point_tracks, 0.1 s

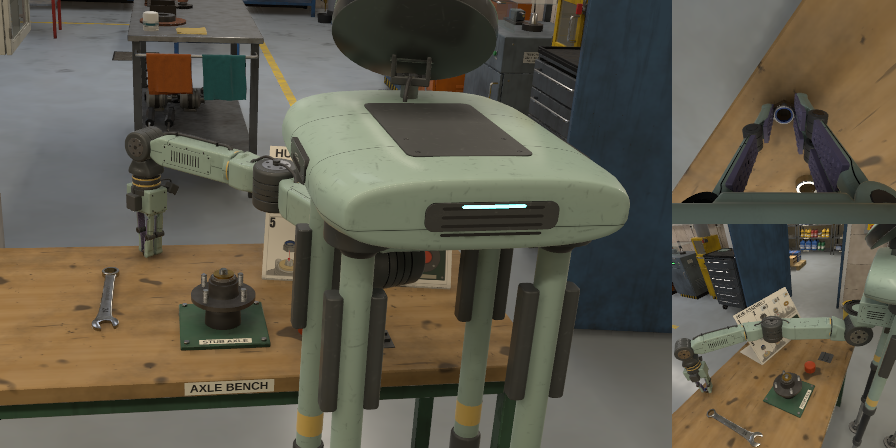R -435 50 2117, -5 93 37, 75 28 -60, 23. Base. Camera 864, 5 -93 -37
0: (146.0, 196.0, 2.073)
1: (141.4, 242.0, 2.130)
2: (153.2, 247.4, 2.104)
base: (0.000, 0.000, 0.000)

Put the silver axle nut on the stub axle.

0: (145.4, 193.7, 2.070)
1: (142.2, 240.4, 2.123)
2: (151.2, 244.5, 2.104)
